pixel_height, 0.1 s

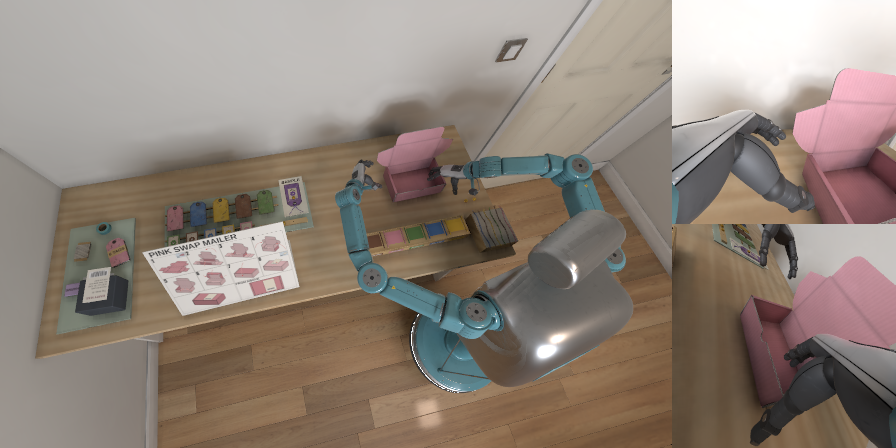R 457 1072 663, 1 100 -1, -80 1 59, 96, tips 15 -12 123, 21 105 124, 4 104 126. L 175 1023 674, 71 64 31, 33 9 -94, 86, tips 15 4 124, 21 -97 126, 4 -97 125. Base. Camera 1151, 2 91 41, 100 -2 0

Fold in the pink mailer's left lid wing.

R437177095500500500500t500500501i500499500m500502499 L373174126500500500499t500499500i500500500m500500501 B500500500
